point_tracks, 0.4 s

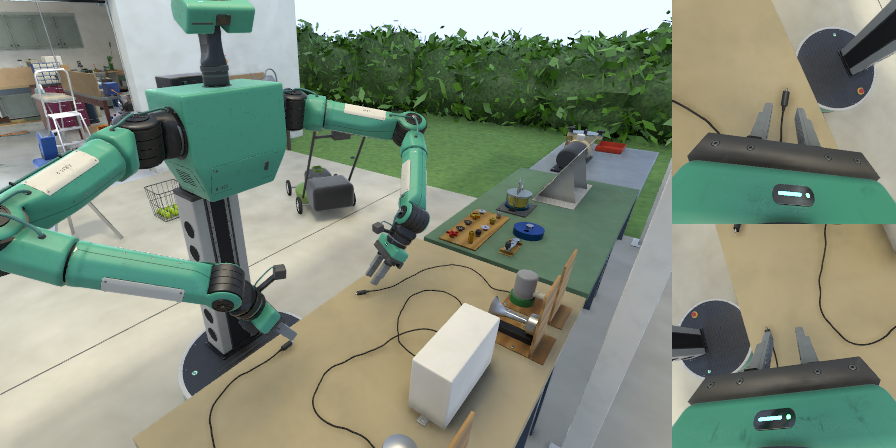R -115 240 857, 46 57 68, 62 33 -71, 34. L 108 154 1104, -52 82 25, -26 -43 87, 34. Base. Camera 696, -2 -89 -45
0: (252.5, 305.9, 0.776)
1: (278.6, 322.1, 0.876)
2: (291.0, 334.7, 0.838)
10: (394.4, 242.5, 1.074)
11: (368.6, 270.6, 1.127)
12: (375.0, 280.7, 1.080)
base: (0.000, 0.000, 0.000)

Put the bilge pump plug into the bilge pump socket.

0: (242.6, 318.1, 0.791)
1: (264.4, 331.5, 0.896)
2: (279.4, 342.1, 0.864)
10: (394.4, 242.6, 1.073)
11: (368.6, 270.6, 1.126)
12: (374.9, 280.8, 1.080)
